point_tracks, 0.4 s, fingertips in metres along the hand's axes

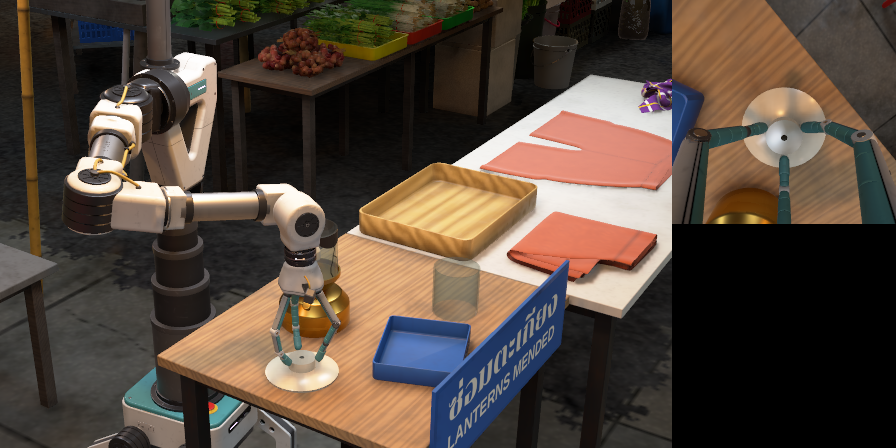R -66 252 1970, 0 91 42, -96 -12 26, 54, tips 0 -33 198, 29 17 199, -29 17 199. Base. Camera 1092, 0 -91 -42
0: (300.1, 298.4, 1.920)
1: (319.1, 355.5, 1.961)
2: (283.0, 349.7, 1.980)
3 thumb: (0.000, -0.033, 0.198)
4 index: (0.029, 0.017, 0.199)
5 middle: (-0.029, 0.017, 0.199)
base: (0.000, 0.000, 0.000)

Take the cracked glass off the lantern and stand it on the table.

0: (299.6, 249.9, 1.885)
1: (330.3, 310.7, 1.920)
2: (271.1, 301.9, 1.951)
3 thumb: (0.000, -0.058, 0.200)
4 index: (0.050, 0.029, 0.199)
5 middle: (-0.050, 0.029, 0.200)
